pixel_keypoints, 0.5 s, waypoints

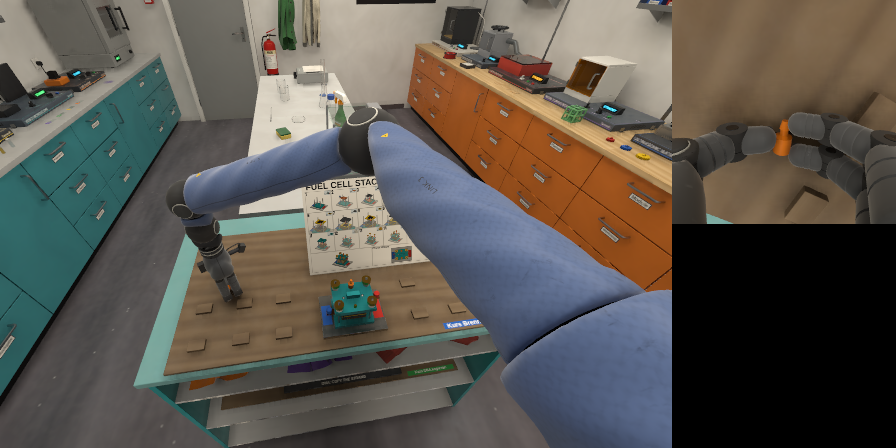R -333 203 887, 0 73 68, 56 56 -61, 10, tips 0 -18 158, 15 13 160, -15 15 160. Base. Head -4 42. Camera 758, 0 -74 -67

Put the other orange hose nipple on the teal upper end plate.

R382557494392590491394596498t500502499i500498499m500499500 B500500500 E499500
